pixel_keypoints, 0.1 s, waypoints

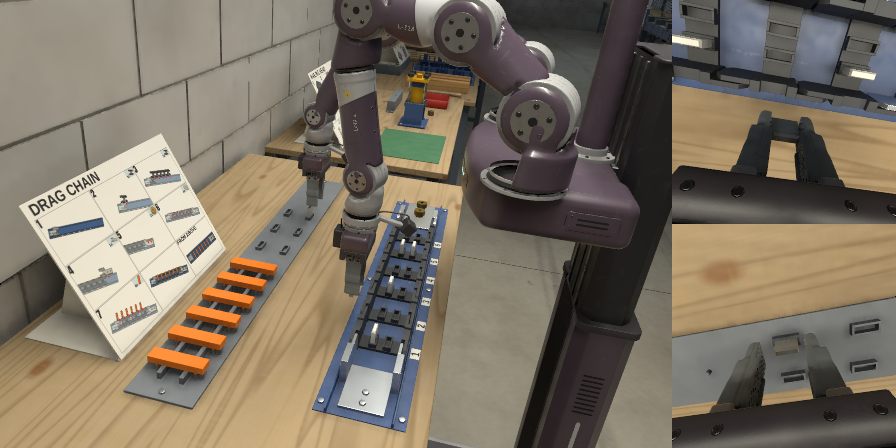R -55 -69 1477, -6 90 43, -25 41 -88, 42. L 35 114 1083, -7 89 45, -26 42 -87, 27. Base. Camera 656, 7 -90 -44

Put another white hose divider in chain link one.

R478396504479453505472467505 L553543434544634447547625427 B500500500
